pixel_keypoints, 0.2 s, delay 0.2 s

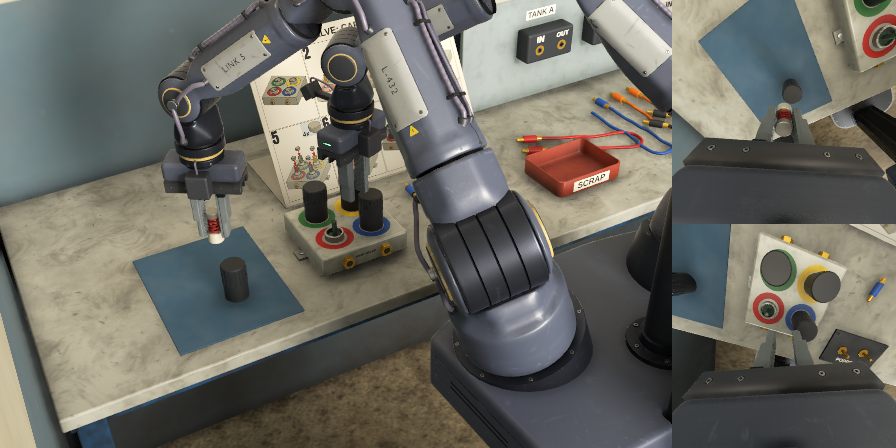R 30 -56 1350, 5 82 57, 65 -46 60, 24. L -180 5 1270, 6 82 57, 99 3 -14, 23. Base. Camera 860, -5 -82 -57

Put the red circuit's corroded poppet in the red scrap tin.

R490390516487497514503477515 L335413485354519487342518485
